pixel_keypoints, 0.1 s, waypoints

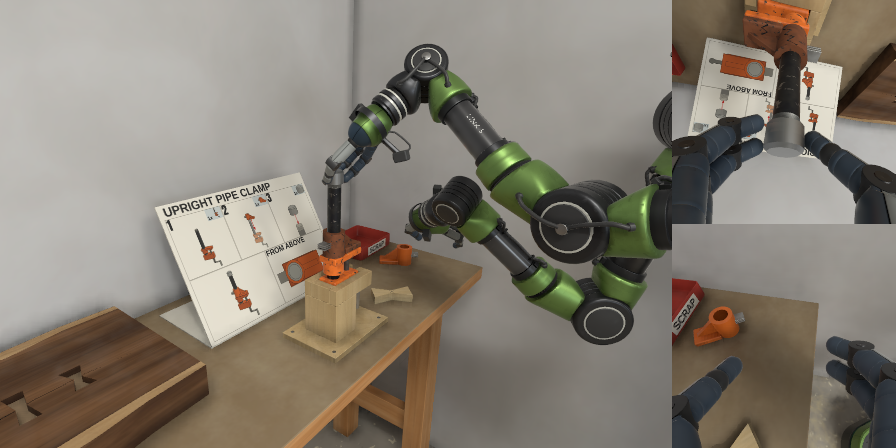R 246 34 1064, 35 37 86, 91 8 -40, 74, tips 0 -46 145, 12 45 147, -12 45 147. L 1 -92 819, -52 64 57, -52 29 -80, 35, tips 0 26 145, 12 -26 146, -12 -25 146. Base. Camera 528, 1 -94 -33

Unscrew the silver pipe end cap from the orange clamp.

R591491500578517502620523499t500500500i500499500m500499500 L505357454482426520513425477t500501500i500498500m500499500 B500500500
